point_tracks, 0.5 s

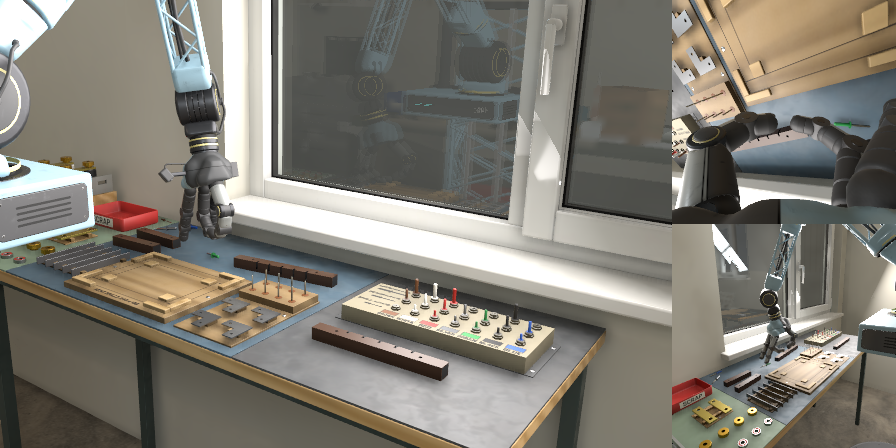R -246 27 1445, 14 99 1, -50 6 86, 15, tips 0 -20 158, 30 125 157, 0 18 160, -30 125 157. Camera 509, 2 -96 -27
0: (207.9, 178.6, 1.444)
1: (219.1, 235.6, 1.430)
2: (213.2, 236.4, 1.460)
3: (0.000, -0.020, 0.158)
4: (0.030, 0.125, 0.157)
5: (0.000, 0.018, 0.160)
6: (-0.030, 0.125, 0.157)

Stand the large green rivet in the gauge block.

0: (214.9, 178.7, 1.484)
1: (222.8, 235.1, 1.478)
2: (209.3, 235.2, 1.493)
